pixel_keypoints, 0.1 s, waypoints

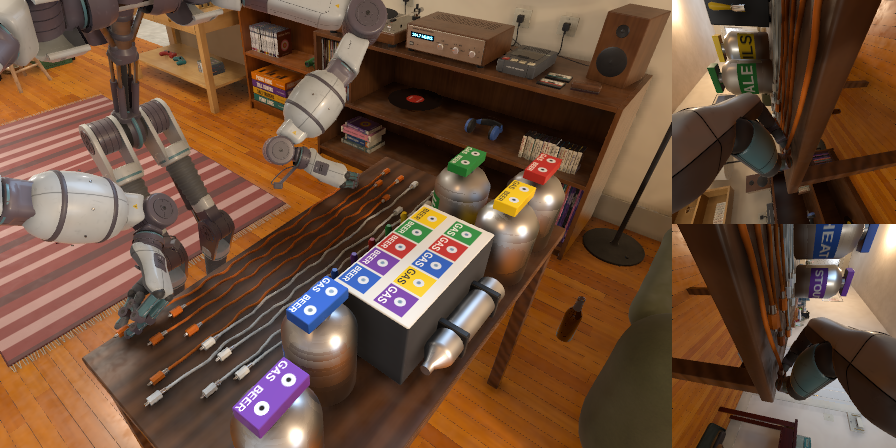R -436 213 945, -52 84 -17, 74 35 -57, 0, tips 20 42 153, 24 72 155, 9 54 80. L 48 -135 1381, 58 5 81, -76 -35 56, 1, tips 19 -40 153, 27 -69 155, 9 -54 81. Base. Camera 781, -1 -78 -63

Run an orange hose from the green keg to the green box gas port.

R323567488286636489292645485t503513497i502491497m500500499 L492416490513423489516425492t505488497i500510496m500499498 B500500500
